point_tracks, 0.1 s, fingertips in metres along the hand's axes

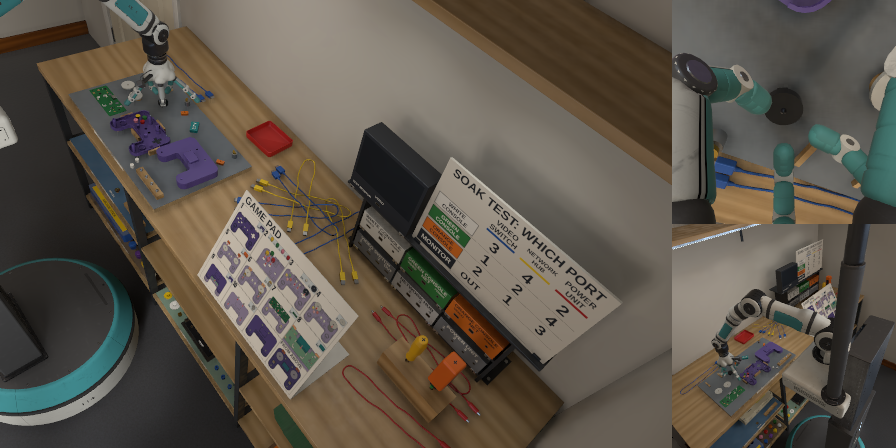R -594 -432 1669, -17 61 77, -27 -78 56, 41, tips 0 -28 133, 111 -36 130, 17 23 133, -17 23 132, -112 -36 129. Base. Camera 1983, 17 -61 -78
0: (157.6, 66.8, 1.577)
1: (162.1, 102.5, 1.653)
2: (160.8, 91.2, 1.686)
3 thumb: (0.000, -0.028, 0.133)
4 index: (0.111, -0.036, 0.130)
5 middle: (0.017, 0.023, 0.133)
6 ring: (-0.017, 0.023, 0.132)
7 little: (-0.112, -0.036, 0.129)
base: (0.000, 0.000, 0.000)

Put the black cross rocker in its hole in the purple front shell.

0: (158.2, 70.7, 1.589)
1: (162.6, 106.1, 1.665)
2: (161.3, 94.7, 1.699)
4 index: (0.113, -0.037, 0.129)
7 little: (-0.112, -0.036, 0.130)
